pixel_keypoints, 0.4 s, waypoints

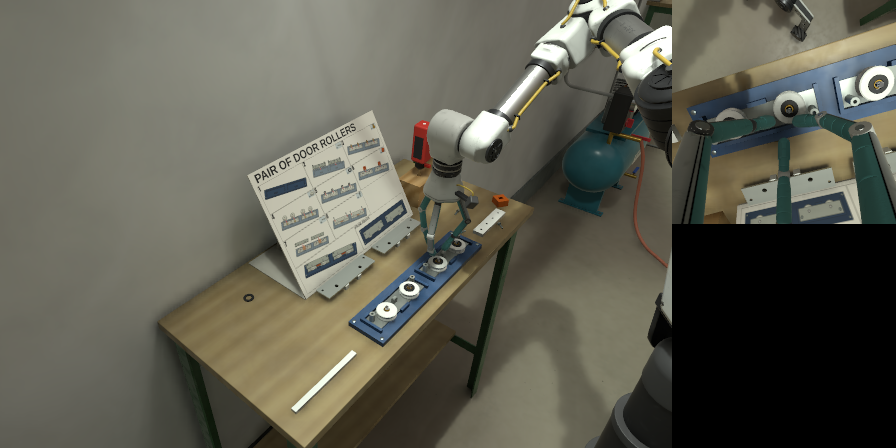R 232 53 1167, 1 80 60, -100 4 -3, 24, tips 0 -19 199, 16 9 199, -16 9 200. Base. Camera 801, -1 -80 -60

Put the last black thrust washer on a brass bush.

R543508424551573429531574429i499500500m500500500 B500500500
